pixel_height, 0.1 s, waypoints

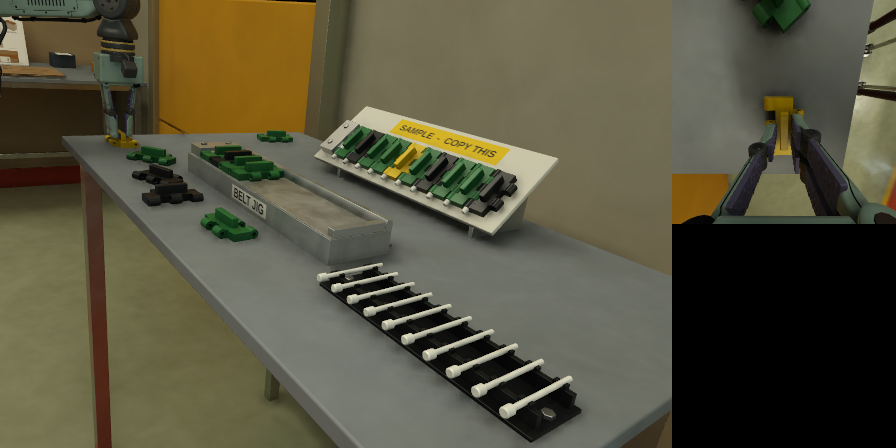R -428 235 1115, 0 100 0, -81 0 -59, 17. Base. Camera 269, 4 34 94, 99 -11 0

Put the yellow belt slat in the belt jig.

R119127034500499500489 B500500500
